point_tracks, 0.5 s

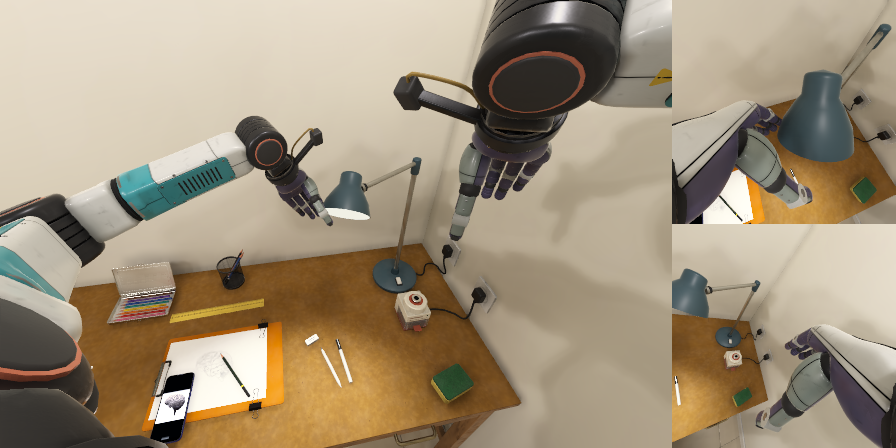R 177 -23 365, 0 78 62, 57 -51 64, 93, tips 15 -10 122, 21 103 119, 4 105 123, -13 105 119, -28 101 98. L -27 -22 625, 55 78 30, 17 24 -95, 93, tips 15 9 122, 21 -103 119, 3 -105 123, -13 -106 119, -29 -102 98. Camera 1591, 0 -78 -62
0: (503.3, 111.6, 0.290)
1: (456.7, 227.6, 0.328)
2: (478.8, 187.0, 0.401)
3: (0.015, -0.010, 0.122)
4: (0.021, 0.103, 0.119)
5: (0.004, 0.105, 0.123)
6: (-0.013, 0.105, 0.119)
7: (-0.028, 0.101, 0.098)
10: (291.5, 169.0, 0.590)
11: (326.9, 218.8, 0.571)
12: (320.3, 208.3, 0.679)
13: (0.015, 0.009, 0.122)
14: (0.021, -0.103, 0.119)
15: (0.003, -0.105, 0.123)
16: (-0.013, -0.106, 0.119)
17: (-0.029, -0.102, 0.098)

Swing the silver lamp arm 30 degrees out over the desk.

0: (503.9, 111.6, 0.290)
1: (457.1, 227.7, 0.328)
2: (479.2, 187.1, 0.401)
10: (272.9, 158.6, 0.580)
11: (308.2, 209.0, 0.561)
12: (304.7, 200.0, 0.669)
14: (0.021, -0.097, 0.120)
15: (0.004, -0.105, 0.123)
16: (-0.013, -0.106, 0.120)
